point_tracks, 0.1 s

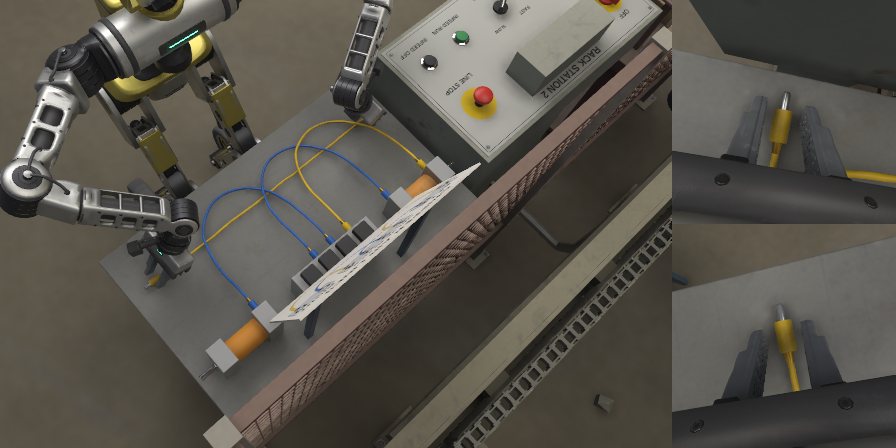R -397 115 1438, -44 61 65, -67 -71 21, 30. L 91 -287 1640, 30 0 95, 67 72 -21, 30. Base. Camera 1442, 8 -35 -93
0: (169.7, 242.8, 1.359)
1: (161.8, 283.5, 1.433)
2: (147.7, 267.0, 1.443)
10: (358.7, 99.8, 1.525)
11: (378.2, 115.3, 1.634)
12: (364.6, 101.7, 1.645)
base: (0.000, 0.000, 0.000)

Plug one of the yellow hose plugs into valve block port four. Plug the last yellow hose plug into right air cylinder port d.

0: (170.4, 244.4, 1.368)
1: (162.5, 284.8, 1.442)
2: (148.6, 268.3, 1.452)
10: (355.2, 103.4, 1.528)
11: (374.8, 118.6, 1.637)
12: (361.3, 105.0, 1.648)
